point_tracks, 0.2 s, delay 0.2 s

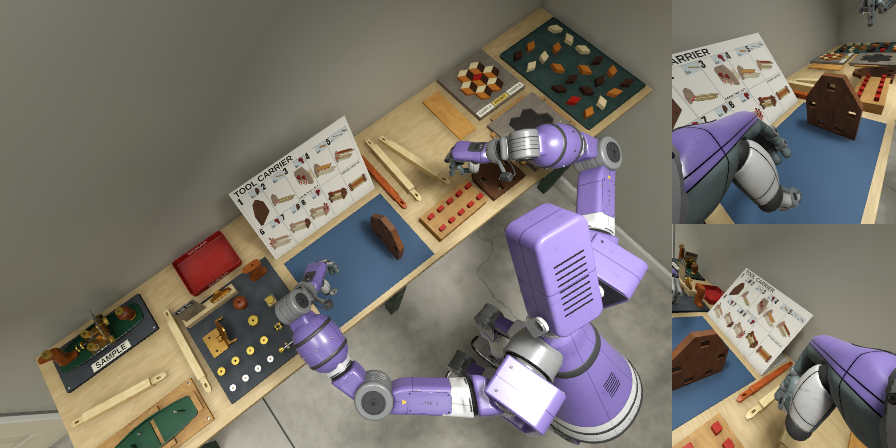R 335 -147 1220, -12 42 90, -88 -46 9, 0, tips 21 44 80, 18 48 125, 6 44 74, -10 40 66. L -6 165 1248, 46 31 83, 3 93 -36, 40, tips 15 -19 124, 24 -75 126, 6 -74 125, -10 -40 67. Base. Camera 1349, -8 -36 -93
0: (469.5, 147.3, 1.112)
1: (455.6, 173.1, 1.220)
2: (449.2, 169.9, 1.221)
3: (0.021, 0.044, 0.080)
4: (0.018, 0.048, 0.125)
5: (0.006, 0.044, 0.074)
6: (-0.010, 0.040, 0.066)
10: (312.1, 270.7, 1.149)
11: (333.1, 289.7, 1.237)
12: (332.5, 269.6, 1.259)
13: (0.015, -0.019, 0.124)
14: (0.024, -0.075, 0.126)
15: (0.006, -0.074, 0.125)
16: (-0.010, -0.040, 0.067)
base: (0.000, 0.000, 0.000)

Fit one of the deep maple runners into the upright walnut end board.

0: (469.1, 147.3, 1.113)
1: (455.3, 173.1, 1.220)
2: (448.9, 169.9, 1.222)
3: (0.021, 0.044, 0.081)
4: (0.017, 0.048, 0.124)
10: (311.9, 270.5, 1.149)
11: (333.0, 289.6, 1.238)
12: (332.4, 269.4, 1.260)
14: (0.024, -0.075, 0.125)
base: (0.018, 0.012, -0.139)
